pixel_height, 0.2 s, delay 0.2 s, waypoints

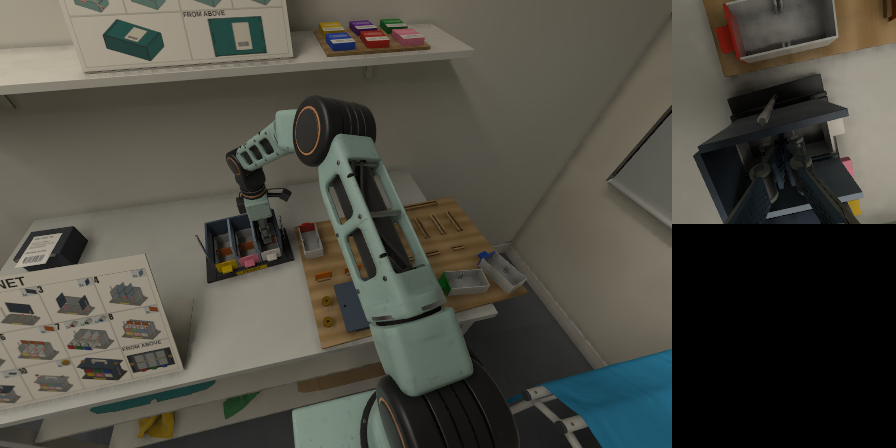R -214 679 575, 0 100 0, 33 0 -95, 2. Base. Head -12 47. Camera 740, 0 73 68, 100 0 0

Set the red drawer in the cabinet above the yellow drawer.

R266236061500501500514 B500500500
